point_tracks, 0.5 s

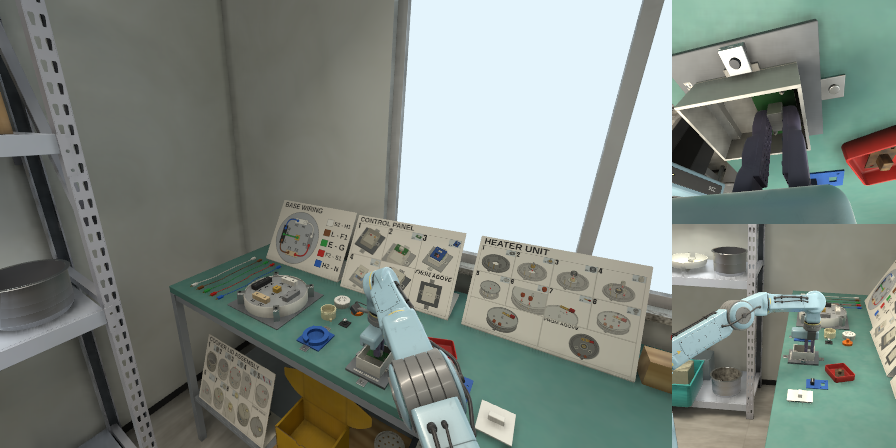R 120 342 837, 1 95 31, 56 -26 79, 11. Base. Camera 1474, 0 -95 -31
0: (380.0, 309.6, 0.800)
1: (376.1, 350.7, 0.825)
2: (381.1, 344.1, 0.849)
base: (0.000, 0.000, 0.000)

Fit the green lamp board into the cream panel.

0: (379.9, 311.5, 0.802)
1: (375.1, 353.5, 0.822)
2: (381.8, 344.7, 0.855)
